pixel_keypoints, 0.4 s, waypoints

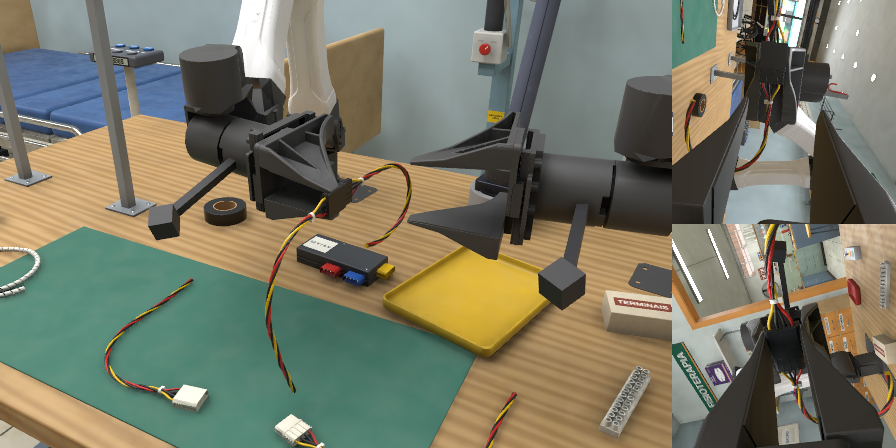R -10 -21 521, 82 29 -50, 2 85 52, 23. L 73 -27 503, -94 -14 31, -1 -90 -44, 50. Camera 393, 0 -89 -45

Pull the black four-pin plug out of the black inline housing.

R389413500487438505489487495 L737479500588392500584507500
